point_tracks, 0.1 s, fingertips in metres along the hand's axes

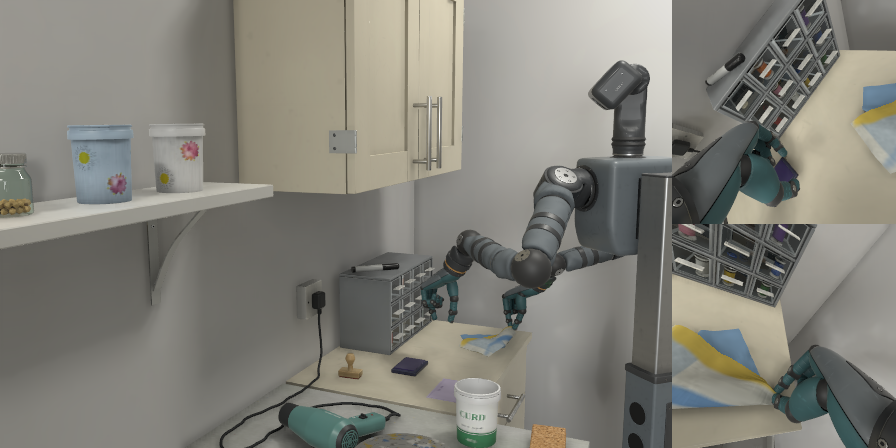R 511 292 1989, -11 99 7, -59 -12 79, 0, tips 16 34 124, 19 47 124, 6 45 62, -10 43 56, -22 42 51. L 272 236 1750, 5 100 6, 68 2 -73, 22, tips 16 -21 125, 15 -72 125, 7 -43 74, -10 -40 66, -22 -39 60. Camera 621, -1 -99 -15
0: (515.9, 282.8, 1.980)
1: (513.4, 324.2, 1.981)
2: (507.9, 322.5, 1.997)
3 thumb: (0.016, 0.034, 0.124)
4 index: (0.019, 0.047, 0.124)
5 middle: (0.006, 0.045, 0.062)
6 ring: (-0.010, 0.043, 0.056)
7 little: (-0.022, 0.042, 0.051)
10: (439.5, 268.7, 1.743)
11: (447.8, 316.1, 1.735)
12: (434.8, 314.2, 1.766)
13 thumb: (0.016, -0.021, 0.125)
14 index: (0.015, -0.072, 0.125)
15 middle: (0.007, -0.043, 0.074)
16 ring: (-0.010, -0.040, 0.066)
17 little: (-0.022, -0.039, 0.060)

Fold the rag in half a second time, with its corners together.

0: (516.9, 284.0, 1.982)
1: (514.3, 325.3, 1.983)
2: (508.9, 323.6, 2.000)
3 thumb: (0.016, 0.043, 0.121)
4 index: (0.019, 0.038, 0.121)
13 thumb: (0.015, -0.021, 0.125)
15 middle: (0.007, -0.043, 0.073)
16 ring: (-0.010, -0.040, 0.065)
17 little: (-0.021, -0.039, 0.060)
